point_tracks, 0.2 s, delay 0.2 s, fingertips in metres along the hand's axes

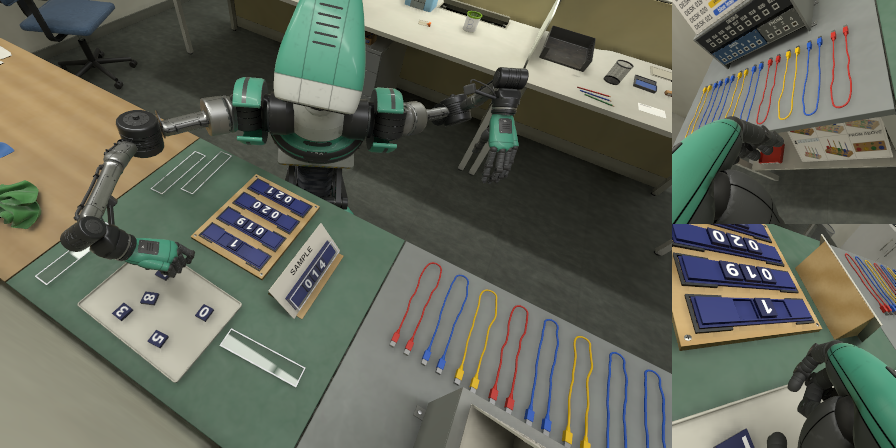R -412 105 825, -10 56 82, 97 -11 20, 25, tips 17 19 106, 16 75 108, 7 43 74, -10 40 66, -21 40 59. L 408 -169 920, -9 59 80, -1 -81 59, 96, tips 15 12 123, 21 -106 124, 4 -106 125, -13 -107 122, -28 -104 102. Base. Camera 821, 9 -59 -81
0: (155.0, 240.0, 0.727)
1: (162.0, 266.0, 0.821)
2: (181.2, 263.6, 0.830)
3 thumb: (0.017, 0.019, 0.106)
4 index: (0.016, 0.075, 0.108)
5 middle: (0.007, 0.043, 0.074)
6 ring: (-0.010, 0.040, 0.066)
7 little: (-0.021, 0.040, 0.059)
10: (501.5, 127.7, 0.824)
11: (474.7, 148.9, 0.955)
12: (485.9, 177.7, 0.886)
13 thumb: (0.015, 0.012, 0.123)
14 index: (0.021, -0.106, 0.124)
15 middle: (0.004, -0.106, 0.125)
16 ring: (-0.013, -0.107, 0.122)
17 little: (-0.028, -0.104, 0.102)
base: (0.000, 0.000, 0.000)

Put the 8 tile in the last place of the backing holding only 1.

0: (127.1, 268.1, 0.709)
1: (138.5, 289.9, 0.806)
2: (157.1, 292.2, 0.806)
4 index: (0.017, 0.075, 0.108)
7 little: (-0.021, 0.039, 0.058)
10: (501.6, 127.8, 0.824)
11: (474.7, 149.0, 0.955)
12: (485.9, 177.9, 0.886)
